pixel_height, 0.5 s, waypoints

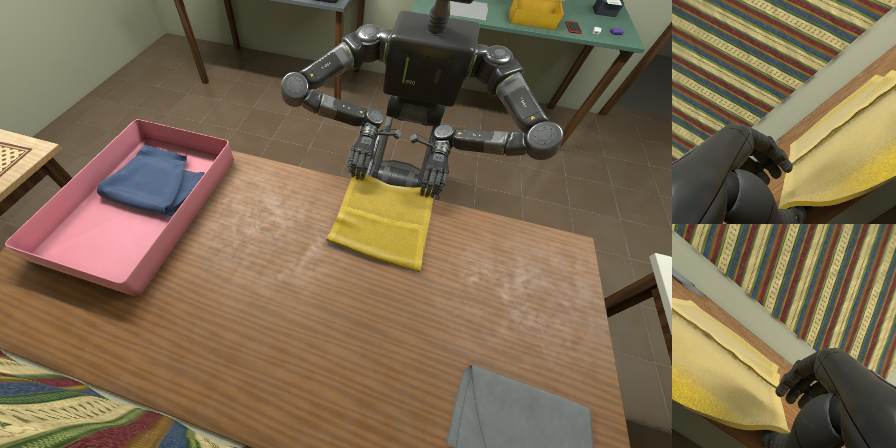R 108 840 794, -20 74 -64, -18 -67 -72, 36, tips 15 19 125, 21 71 125, 4 71 126, -12 71 122, -27 90 109. L 320 840 723, -21 74 -64, 28 67 69, 37, tips 15 -20 124, 21 -71 126, 4 -72 125, -13 -71 122, -27 -78 110. Base. Camera 870, 2 82 57, 100 -2 0

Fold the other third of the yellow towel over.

R361175027500500500482t500509500i500490500m500488500r500490500l500500500 L424191026500500500483t500492500i500511500m500508500r500510500l500507500 B500500500
